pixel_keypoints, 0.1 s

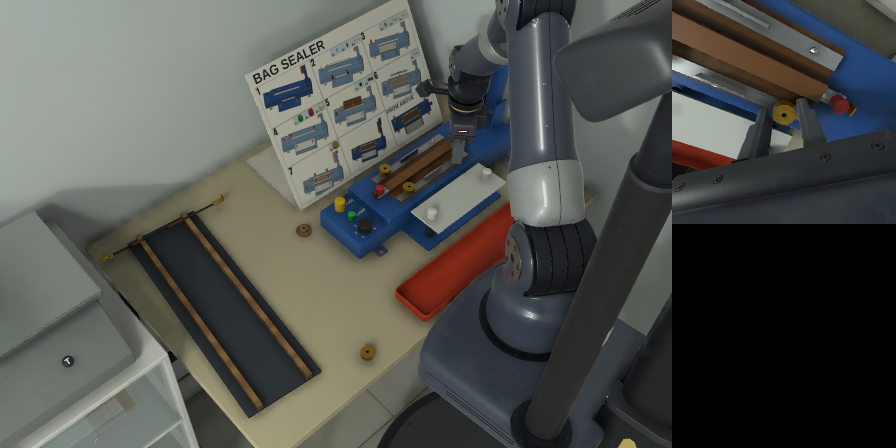R 249 -150 1564, 0 64 76, 11 -76 64, 31. Base. Camera 1185, 0 -65 -76

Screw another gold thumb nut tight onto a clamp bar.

R625323500623399503615380497
